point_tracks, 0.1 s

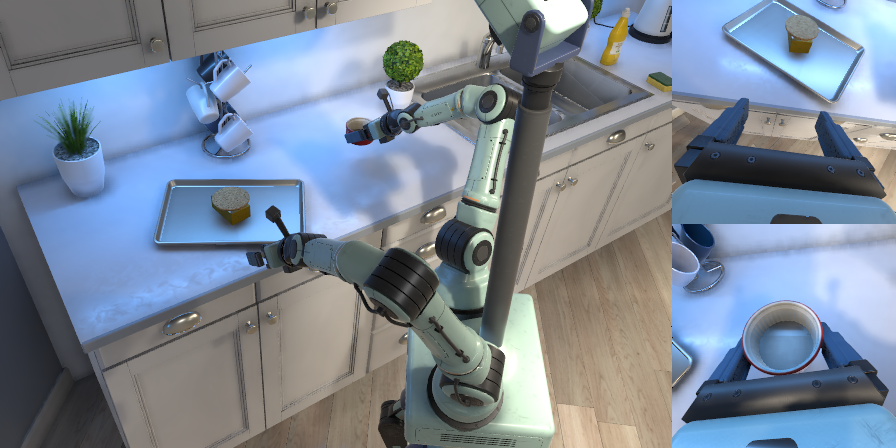R 75 -274 1789, -59 4 81, 71 -44 54, 89. L -145 60 1359, -42 4 90, 85 -31 41, 94. Camera 1070, 4 -75 -66
0: (386.5, 124.1, 1.692)
1: (347.2, 137.8, 1.760)
2: (372.5, 124.8, 1.819)
10: (289.9, 249.5, 1.251)
11: (293.3, 241.4, 1.383)
12: (248.2, 258.1, 1.336)

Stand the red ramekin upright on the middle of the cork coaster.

0: (370.2, 128.8, 1.665)
1: (330.9, 144.2, 1.725)
2: (352.0, 130.6, 1.785)
10: (289.9, 249.6, 1.251)
11: (293.3, 241.4, 1.383)
12: (248.2, 258.2, 1.335)
